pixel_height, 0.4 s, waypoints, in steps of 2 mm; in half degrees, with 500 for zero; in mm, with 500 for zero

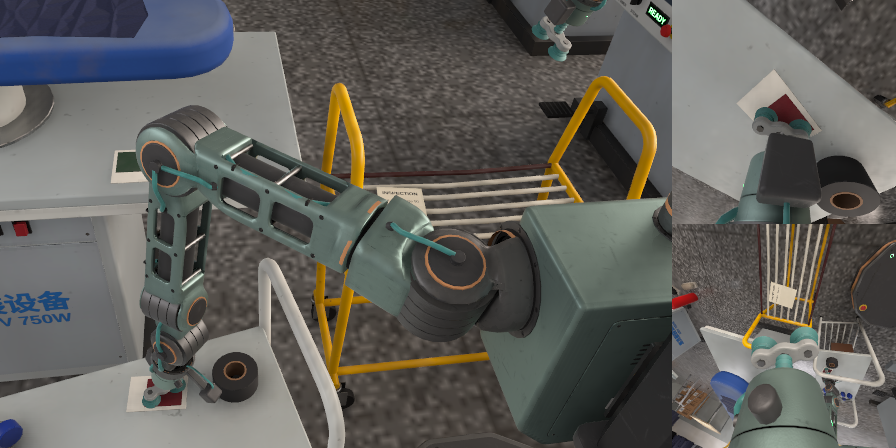R 384 487 972, -19 94 27, 47 33 -82, 40. L -235 1016 620, -27 96 6, 73 16 66, 40. Camera 1551, 5 69 73, 100 -7 0

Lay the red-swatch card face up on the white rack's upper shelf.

R548042532 L153364311505501504500
